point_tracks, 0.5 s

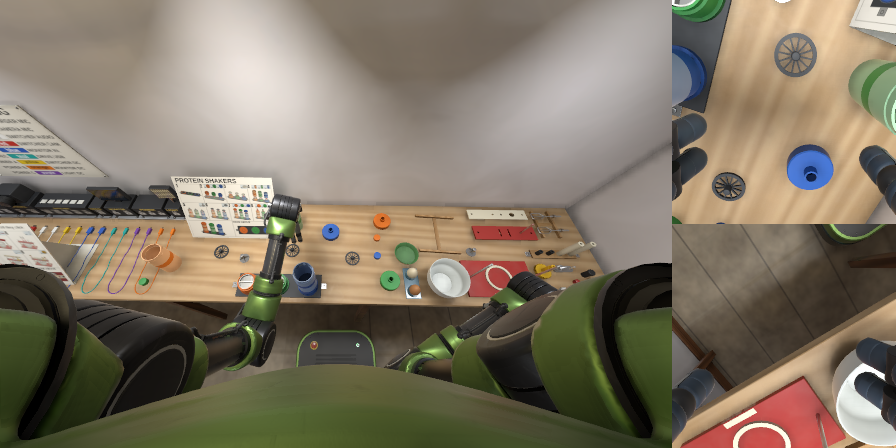R 519 302 698, 0 50 86, -88 -42 24, 88, tips 0 -53 145, 12 52 147, -12 52 147. L -156 12 856, 1 51 86, -23 -83 50, 95, tips 0 56 145, 12 -55 147, -12 -56 147. Base. Camera 968, 0 -51 -86
0: (530.7, 313.8, 0.595)
1: (520.2, 328.9, 0.685)
2: (483.7, 310.9, 0.711)
3: (0.000, -0.053, 0.145)
4: (0.012, 0.052, 0.147)
5: (-0.012, 0.052, 0.147)
10: (288.3, 208.3, 0.753)
11: (292.0, 214.0, 0.885)
12: (296.3, 239.3, 0.827)
13: (0.000, 0.056, 0.145)
14: (0.012, -0.055, 0.147)
15: (-0.012, -0.056, 0.147)
base: (0.000, 0.000, 0.000)

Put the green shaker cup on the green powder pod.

0: (530.8, 313.8, 0.595)
1: (520.4, 329.0, 0.685)
2: (483.6, 310.9, 0.711)
4: (0.012, 0.053, 0.147)
10: (285.8, 186.8, 0.846)
11: (287.5, 195.1, 0.977)
12: (295.2, 215.8, 0.922)
13: (0.000, 0.057, 0.145)
14: (0.012, -0.056, 0.147)
15: (-0.012, -0.055, 0.147)
